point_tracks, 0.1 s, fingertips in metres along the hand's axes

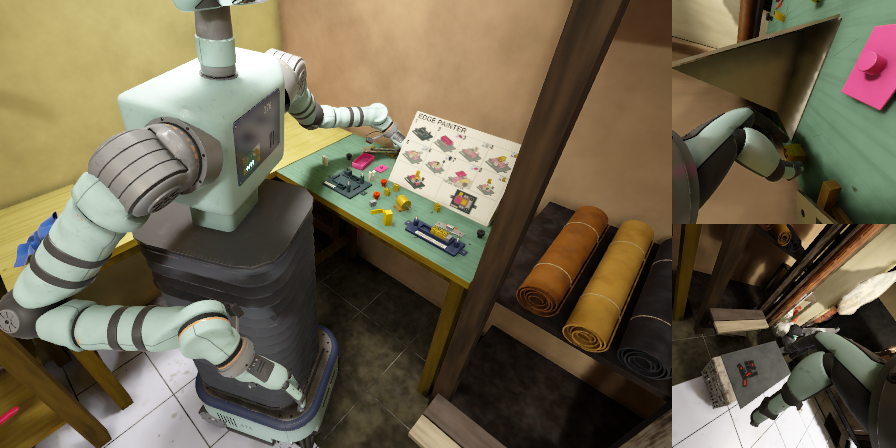R -109 310 659, 0 77 64, 95 19 -23, 81, tips 13 -10 103, 18 89 104, 3 90 105. L 277 -263 1411, 37 49 79, -70 -41 58, 20, tips 13 -17 105, 13 -62 105, 5 -37 62. Base. Camera 725, 0 -77 -64
0: (267.8, 357.5, 0.582)
1: (250.8, 384.0, 0.670)
2: (301.1, 400.7, 0.647)
3 thumb: (0.013, -0.010, 0.103)
4 index: (0.018, 0.089, 0.104)
5 middle: (0.003, 0.090, 0.105)
10: (398.7, 134.9, 1.316)
11: (401.6, 154.3, 1.423)
12: (410.0, 157.4, 1.399)
13 thumb: (0.013, -0.017, 0.105)
14 index: (0.013, -0.062, 0.105)
15 middle: (0.005, -0.037, 0.062)
base: (0.000, 0.000, 0.000)

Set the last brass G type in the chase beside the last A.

0: (267.7, 357.4, 0.582)
1: (250.7, 383.9, 0.670)
2: (301.0, 400.6, 0.647)
10: (399.0, 135.4, 1.318)
11: (401.9, 154.7, 1.424)
12: (410.3, 157.8, 1.401)
13 thumb: (0.012, -0.016, 0.105)
